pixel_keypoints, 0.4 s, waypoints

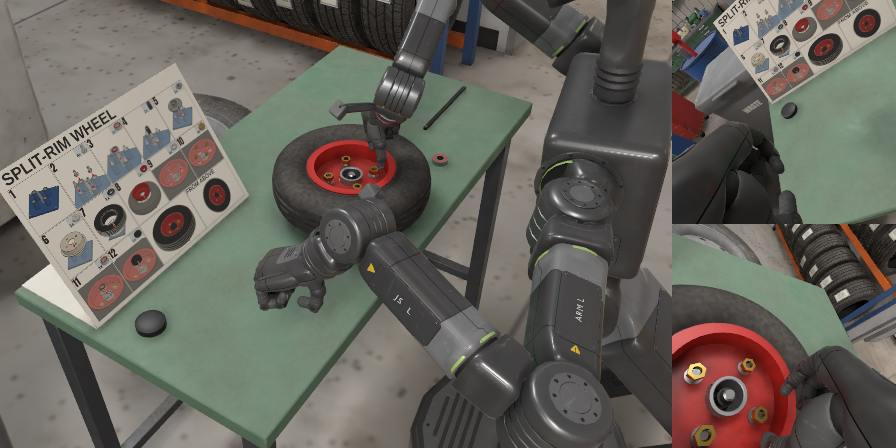R 78 -138 1393, 6 74 67, -23 -64 73, 27, tips 15 17 124, 15 74 125, 6 43 74, -10 40 66, -21 39 60. L -65 117 1033, 0 75 66, 92 26 -29, 9, tips 18 -30 106, 18 -65 108, 6 -43 74, -10 -40 66, -22 -39 59. Base. Camera 940, 0 -75 -66

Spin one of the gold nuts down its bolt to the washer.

R538316502541403504536387500t500506500i500493500m501500500r500500500l500500499 L451528500465624499444614501t500500500i500501500m500500500r500500500l500500499 B500501500
